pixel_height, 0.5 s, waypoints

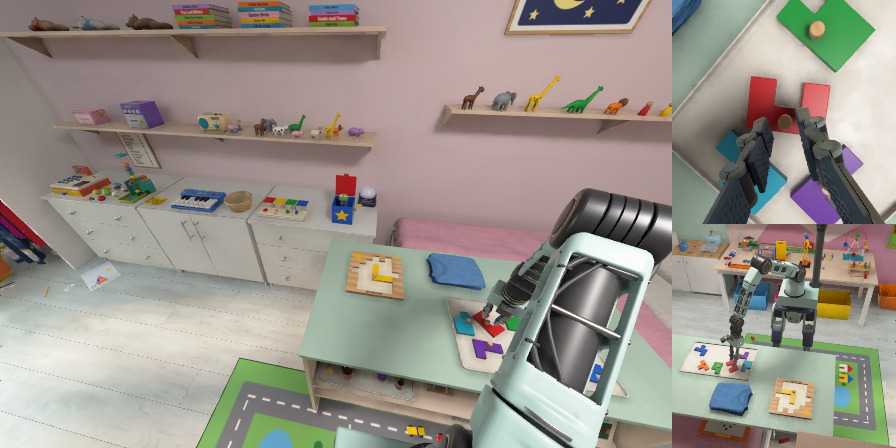R 551 741 425, 16 97 18, 73 0 -68, 26. Base. Camera 812, 0 61 79, 100 0 0

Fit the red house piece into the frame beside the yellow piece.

R488320042500500500500 B500500500
